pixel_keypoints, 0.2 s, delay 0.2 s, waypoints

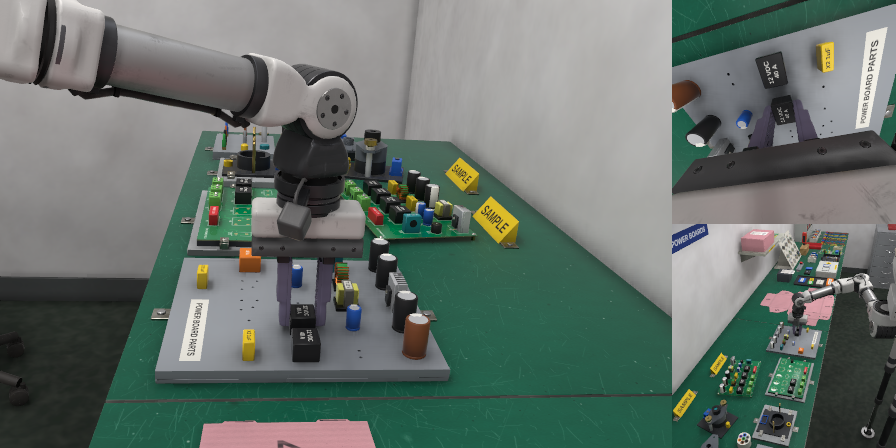R -36 94 685, -7 94 34, -99 -2 -13, 27. Base. Camera 342, 7 -94 -34

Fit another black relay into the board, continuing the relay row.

R471453498474613496456613501 B500501500
